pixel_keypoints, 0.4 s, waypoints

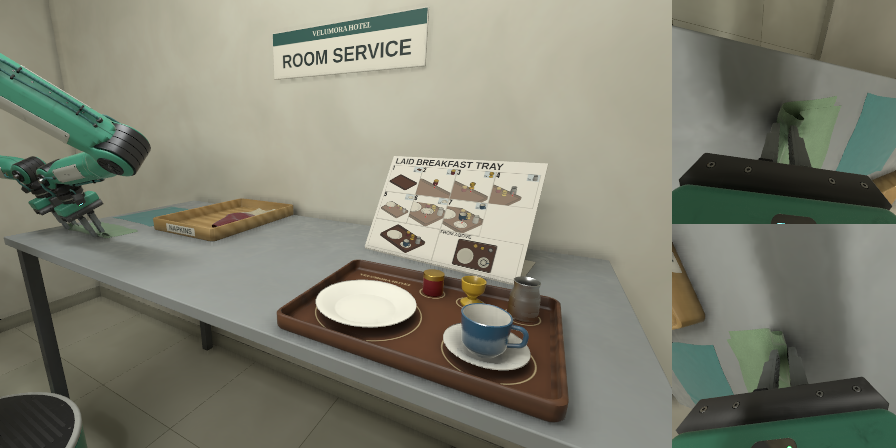R -779 23 1138, 19 82 54, -49 56 -67, 14. L -935 -1 1228, 19 82 54, 49 -56 67, 14. Base. Camera 335, 0 -97 -25

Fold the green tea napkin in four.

R240445495266491494252501486 L213438497238481495225490488 B500500500
